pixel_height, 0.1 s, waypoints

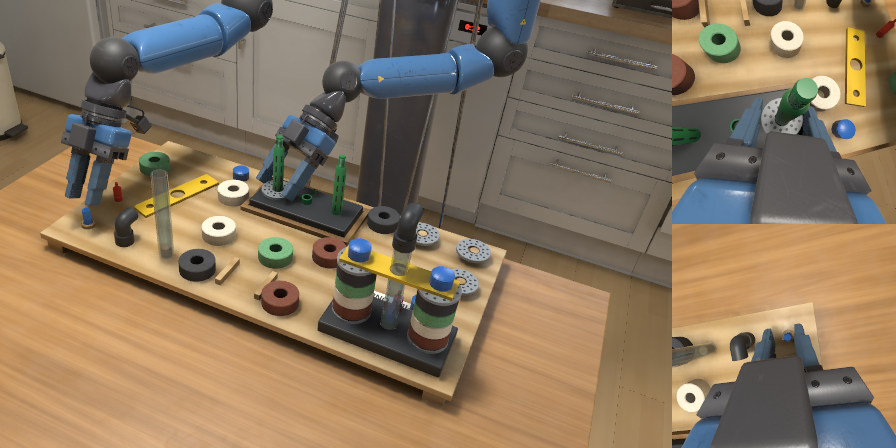R -364 642 883, -21 87 -46, -91 0 41, 30. L -52 667 990, -48 71 -51, -72 0 69, 59. Base. Camera 741, 5 60 80, 100 -8 0

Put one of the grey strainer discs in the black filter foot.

R085204077500499499500 L276183074500500500491 B500500500
